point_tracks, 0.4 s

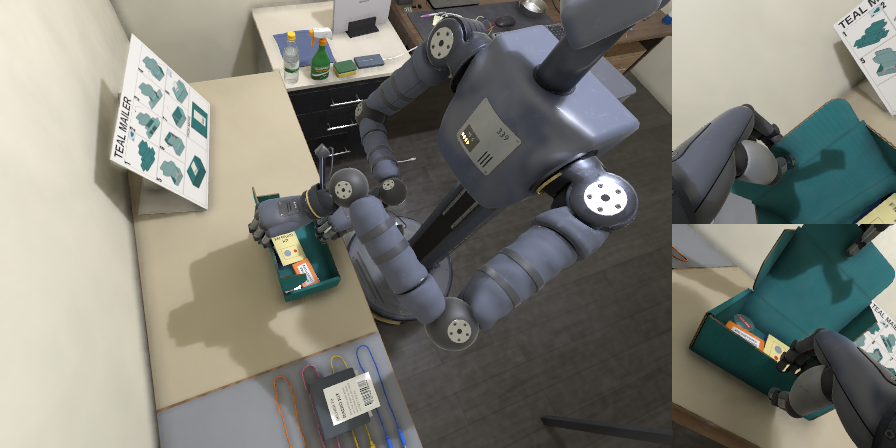R -20 39 947, -46 51 73, -81 11 -58, 23, tips 15 28 124, 21 66 125, 4 66 126, -13 67 122, -28 69 109. L -153 11 723, -41 45 79, 88 -2 47, 0, tips 15 -40 124, 20 -52 125, 5 -51 125, -12 -50 121, -27 -52 109. Base. Camera 1747, 12 -43 -90
0: (348.7, 214.7, 0.859)
1: (334.3, 235.9, 0.959)
2: (321.8, 237.9, 0.934)
3: (0.015, 0.028, 0.124)
4: (0.021, 0.066, 0.125)
5: (0.004, 0.066, 0.126)
6: (-0.013, 0.067, 0.122)
7: (-0.028, 0.069, 0.109)
10: (279.9, 199.8, 0.628)
11: (268.9, 227.8, 0.728)
12: (259.8, 228.1, 0.719)
13: (0.015, -0.040, 0.124)
14: (0.020, -0.052, 0.125)
15: (0.005, -0.051, 0.125)
16: (-0.012, -0.050, 0.121)
17: (-0.027, -0.052, 0.109)
base: (0.000, 0.000, 0.000)

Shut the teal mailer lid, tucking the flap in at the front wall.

0: (339.3, 207.2, 0.822)
1: (335.2, 228.0, 0.932)
2: (319.3, 230.7, 0.915)
3: (0.015, 0.026, 0.124)
4: (0.021, 0.067, 0.125)
5: (0.004, 0.068, 0.125)
6: (-0.013, 0.069, 0.122)
7: (-0.028, 0.071, 0.109)
10: (280.1, 199.6, 0.628)
11: (268.9, 227.7, 0.728)
12: (259.8, 227.9, 0.718)
13: (0.020, -0.074, 0.105)
14: (0.020, -0.033, 0.116)
15: (0.005, -0.045, 0.121)
16: (-0.012, -0.047, 0.120)
17: (-0.025, -0.049, 0.108)
